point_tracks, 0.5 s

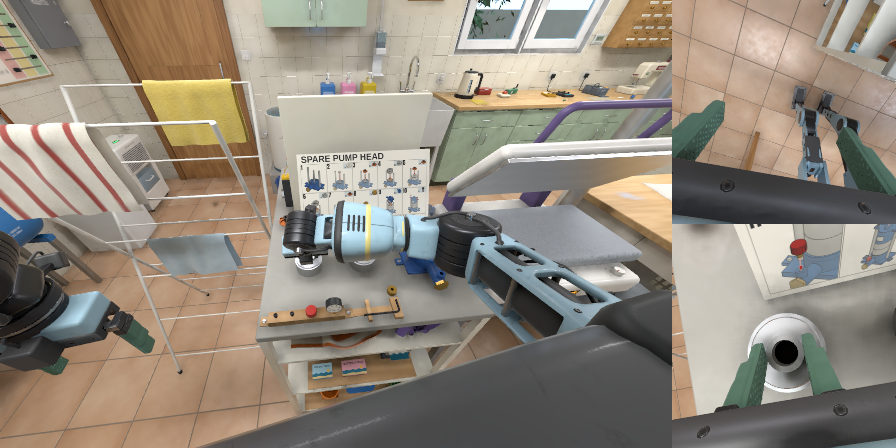R -81 90 672, -5 35 93, 99 -7 8, 35. L -361 201 355, 0 75 66, 97 -16 19, 110. Base. Head -14 41. Camera 565, 0 -75 -66
0: (303.9, 242.3, 0.560)
1: (297.7, 254.4, 0.670)
2: (316.5, 252.9, 0.674)
10: (34.6, 315.1, 0.276)
11: (148.6, 342.2, 0.367)
12: (51.1, 364.8, 0.343)
base: (0.000, 0.000, 0.000)
head: (-0.249, 0.719)

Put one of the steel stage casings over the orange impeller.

0: (323.6, 222.7, 0.523)
1: (319.8, 238.3, 0.634)
2: (327.1, 237.8, 0.636)
10: (34.7, 315.1, 0.276)
11: (148.6, 342.3, 0.367)
12: (51.0, 364.7, 0.343)
